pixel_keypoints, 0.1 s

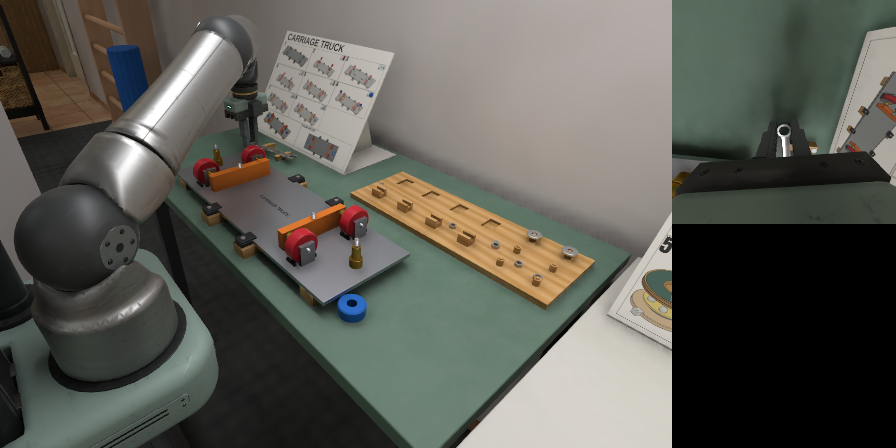R -236 -230 1126, -1 84 55, 61 -43 66, 18. Base. Camera 423, 1 -84 -55

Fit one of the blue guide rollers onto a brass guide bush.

R409303494410371497418366492
